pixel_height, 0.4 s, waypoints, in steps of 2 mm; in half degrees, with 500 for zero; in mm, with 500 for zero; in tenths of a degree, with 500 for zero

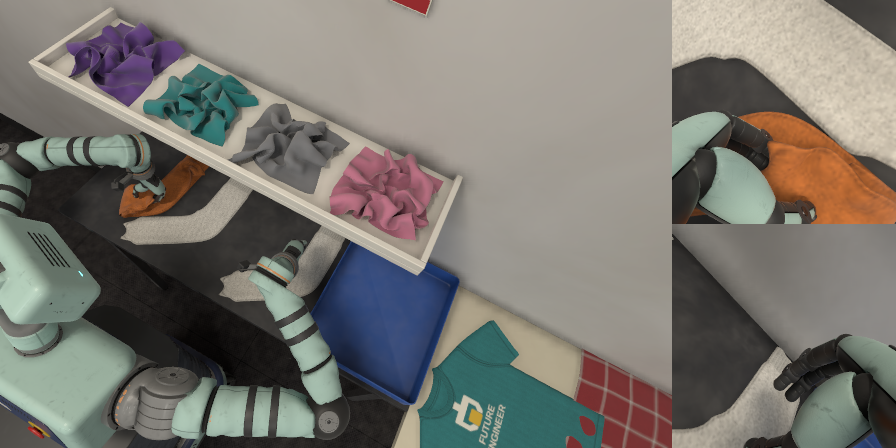R -10 875 337, 3 100 8, 46 -8 88, 43, tips 13 12 104, 18 67 105, 3 68 105. L -442 936 529, -63 77 -4, -77 -63 -6, 22, tips 13 -22 104, 18 -56 105, 3 -57 105. Base. Camera 1776, 10 89 45, 99 -12 0

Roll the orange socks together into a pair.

R291258451500500500501t500500500i500500500 L138190437502500463514t500507500i500493500m500493500 B500500500
